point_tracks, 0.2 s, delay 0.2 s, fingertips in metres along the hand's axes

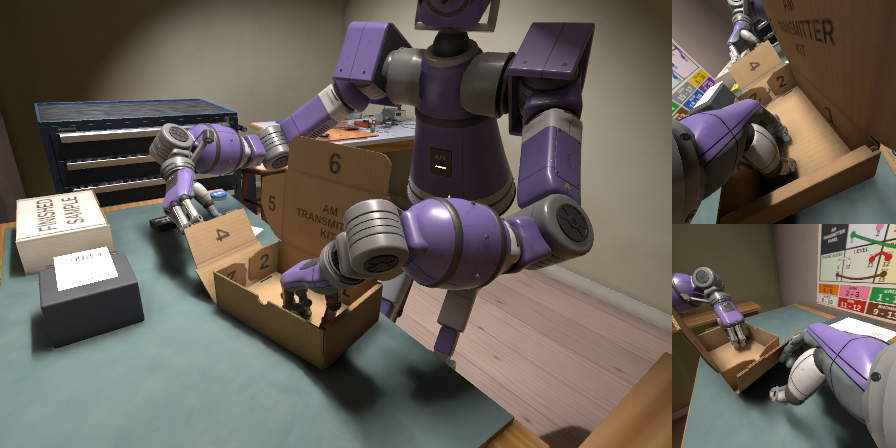R -230 12 745, 61 78 15, -15 30 -94, 42, tips 15 19 125, 24 77 126, 6 75 125, -10 40 66. L -35 149 617, -3 88 48, 81 31 -51, 25, tips 15 -27 124, 24 -67 125, 6 -67 125, -10 -40 66. Base. Camera 419, 5 -91 -41
0: (171.7, 179.0, 0.727)
1: (221.0, 224.4, 0.775)
2: (206.4, 234.9, 0.716)
3 thumb: (0.015, 0.019, 0.125)
4 index: (0.024, 0.077, 0.126)
5 middle: (0.006, 0.075, 0.125)
6 ring: (-0.010, 0.040, 0.066)
10: (312.8, 253.6, 0.559)
11: (324.1, 323.9, 0.605)
12: (301.8, 311.6, 0.628)
13 thumb: (0.015, -0.027, 0.124)
14 index: (0.024, -0.067, 0.125)
15 middle: (0.006, -0.067, 0.125)
16 ring: (-0.010, -0.040, 0.066)
base: (0.000, 0.000, 0.000)

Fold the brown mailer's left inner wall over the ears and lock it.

0: (181.9, 167.3, 0.711)
1: (218.6, 222.5, 0.764)
2: (217.5, 225.0, 0.704)
4 index: (0.024, 0.078, 0.126)
5 middle: (0.006, 0.076, 0.125)
10: (313.4, 260.1, 0.563)
11: (325.2, 329.4, 0.609)
12: (301.6, 316.0, 0.634)
13 thumb: (0.013, -0.024, 0.124)
15 middle: (0.006, -0.067, 0.126)
